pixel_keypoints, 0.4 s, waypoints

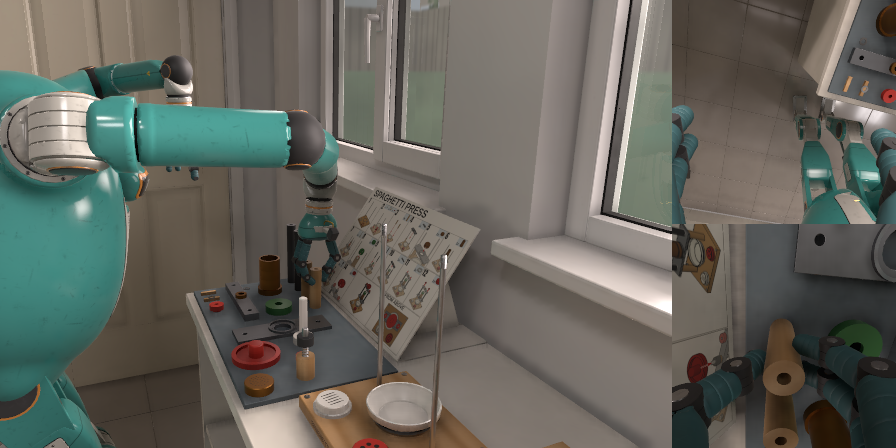R -46 117 1229, -6 97 24, -86 7 -51, 17, tips 0 -20 146, 12 14 146, -12 14 147. L -376 -134 1358, -1 97 26, 57 22 -79, 126, tips 0 75 145, 12 -74 147, -12 -74 147. Base. Camera 521, 1 -96 -27

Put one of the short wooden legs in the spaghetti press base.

R483468483485547480476548486t500506498i500492497m500497499 L344344500 B500500500
